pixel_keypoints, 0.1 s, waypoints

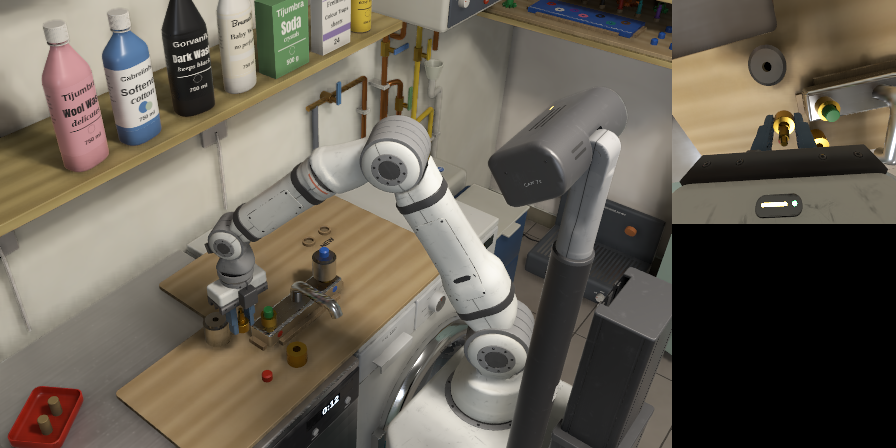R -190 200 1471, 1 80 61, 74 -41 54, 28. Base. Camera 1147, 0 -80 -61

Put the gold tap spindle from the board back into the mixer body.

R415551506416621511424614501 B500500501
